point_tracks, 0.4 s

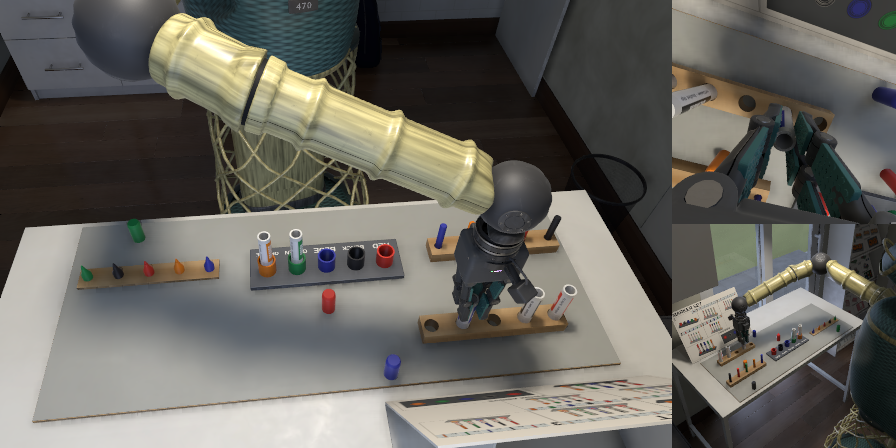R 207 117 811, -2 65 76, -99 8 -9, 17. Camera 781, 2 -65 -76
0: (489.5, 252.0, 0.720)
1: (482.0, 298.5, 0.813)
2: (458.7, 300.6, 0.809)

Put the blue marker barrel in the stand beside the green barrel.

0: (490.2, 232.7, 0.695)
1: (480.2, 283.2, 0.788)
2: (460.7, 285.0, 0.785)
